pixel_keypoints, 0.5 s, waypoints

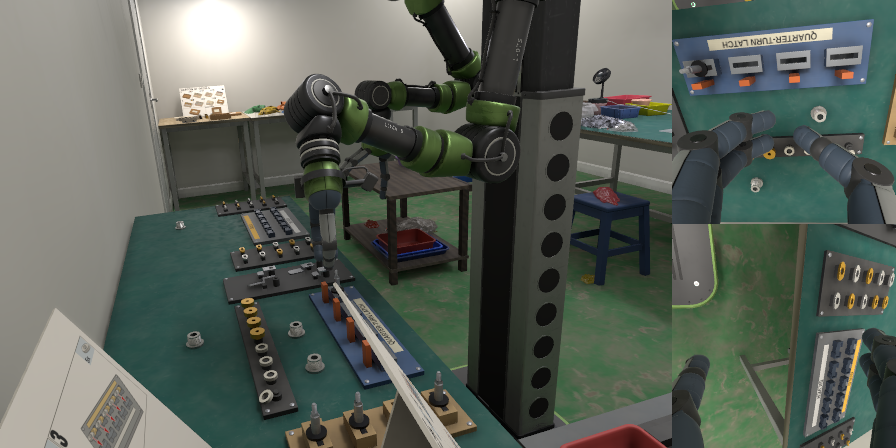R 70 -102 1335, -37 93 8, -81 -27 -52, 126, tips 0 -75 146, 12 74 147, -12 74 147. L -14 50 794, 5 93 36, 13 36 -93, 16, tips 0 17 145, 12 -16 146, -12 -16 147. Base. Camera 450, -6 -95 -31

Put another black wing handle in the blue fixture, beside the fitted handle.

R542378500i500500500m500500500 L468528221478679220475653241t500499500i500499500m500500500 B500500500
